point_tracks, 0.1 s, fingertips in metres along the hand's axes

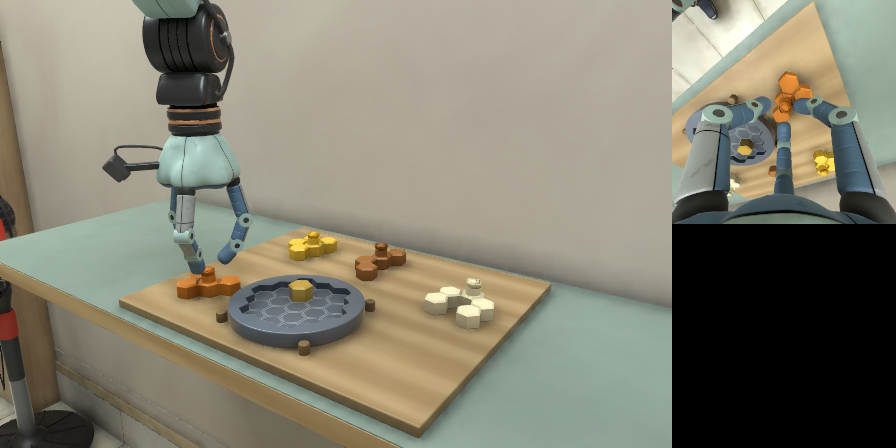R -160 38 682, 1 96 29, 16 -29 94, 30, tips 0 -26 147, 19 11 147, -19 11 147. Camera 303, -1 -95 -30
0: (196.8, 156.7, 0.647)
1: (196.9, 260.8, 0.659)
2: (212.4, 246.9, 0.706)
3 thumb: (0.000, -0.026, 0.147)
4 index: (0.019, 0.011, 0.147)
5 middle: (-0.019, 0.011, 0.147)

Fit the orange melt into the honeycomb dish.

0: (198.5, 163.5, 0.650)
1: (198.9, 265.6, 0.666)
2: (211.3, 254.1, 0.704)
3 thumb: (0.000, -0.021, 0.147)
4 index: (0.014, 0.008, 0.147)
5 middle: (-0.014, 0.008, 0.147)
